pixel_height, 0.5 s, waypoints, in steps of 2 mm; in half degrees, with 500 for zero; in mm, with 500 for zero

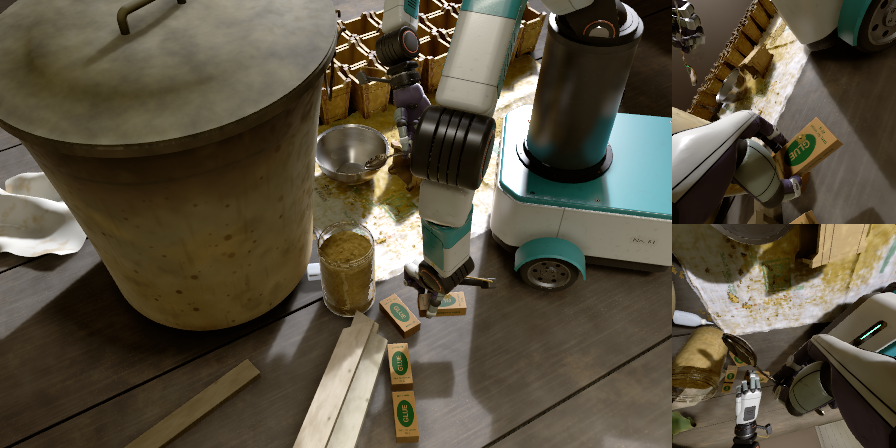R 106 950 1103, -12 22 -97, 47 87 14, 0, tips 15 41 121, 24 53 121, 6 55 122, -8 29 64, -17 31 56. L 131 1119 843, -13 98 -12, 4 -12 -99, 36, tips 15 -19 122, 24 -71 123, 6 -71 122, -8 -28 65, -16 -31 57. Camera 1204, -3 72 69, 100 4 0

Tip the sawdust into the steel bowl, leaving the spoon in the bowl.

R412133122506501514500t502511496i499495499m499496498r500500499l500500501 L427301043500500500485t501490498i499508499m500504499r500500498l501500501
